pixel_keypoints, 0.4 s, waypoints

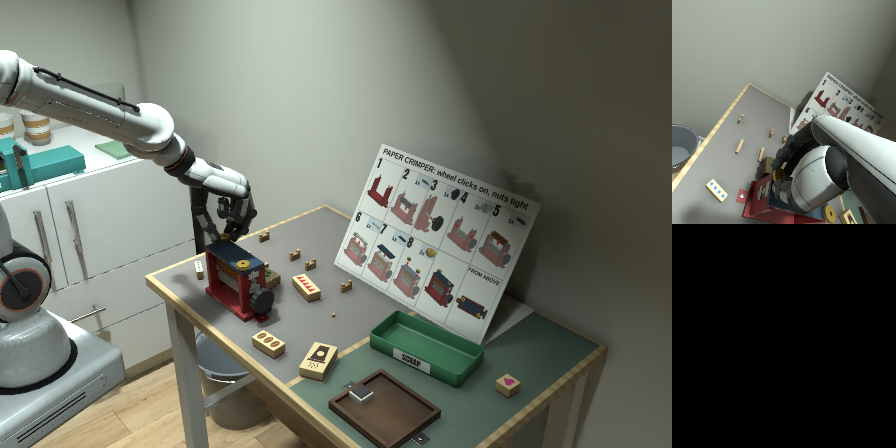R -239 18 1440, 0 88 47, 88 -22 42, 14, tips 18 48 176, 35 82 178, 8 85 178, -14 61 79, -31 59 72. Base. Camera 831, 0 -88 -47

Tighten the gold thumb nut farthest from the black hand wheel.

R383434499379514498397508500t500499500i500502500m500501500r499499500l501500501 B500500500
